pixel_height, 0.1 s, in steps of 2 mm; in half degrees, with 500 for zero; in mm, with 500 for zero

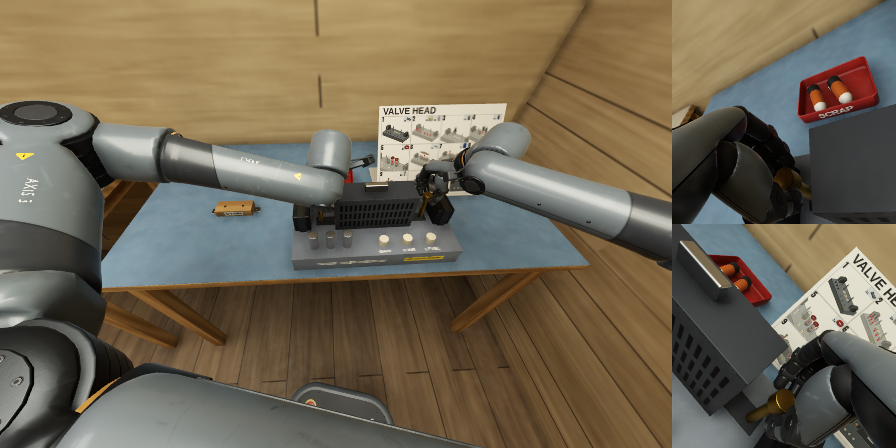R 254 412 465, 2 100 -1, -31 1 95, 26, tips 17 26 123, 26 69 124, 6 68 124, -13 40 64. L -44 410 450, 1 100 1, 48 0 -88, 22, tips 17 -27 123, 25 -65 124, 6 -66 124, -13 -41 61. Camera 1357, 0 75 66, 100 0 0

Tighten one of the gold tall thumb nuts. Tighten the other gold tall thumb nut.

R427194473500456501499t500500500i500500500m500499500r500500502 L319198473500456501501t500501501i500499501m500500501r500500506
